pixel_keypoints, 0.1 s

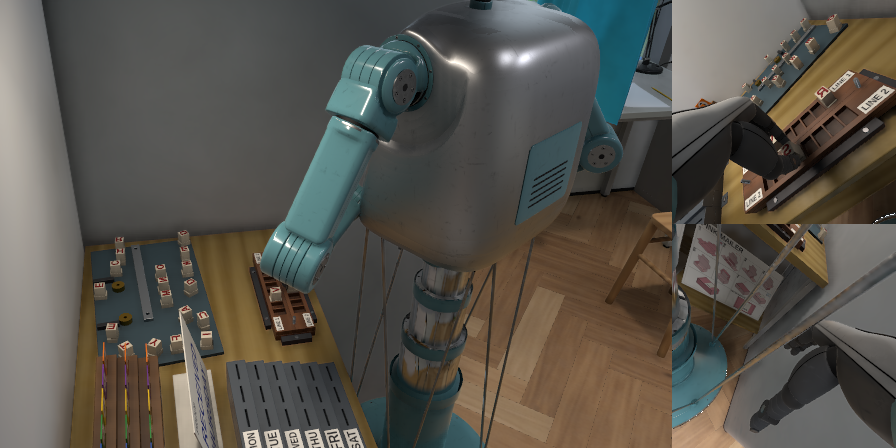R 220 49 1598, 8 85 52, -99 2 12, 96, tips 15 -12 123, 21 106 124, 4 106 125. L -92 118 1350, -8 86 51, 96 -7 27, 6, tips 15 -31 124, 15 -61 125, 6 -45 62. Base. Camera 869, 7 -85 -53

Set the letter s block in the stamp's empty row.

L458512502460584501450585502t501486495i502515495m500500500 B500500500
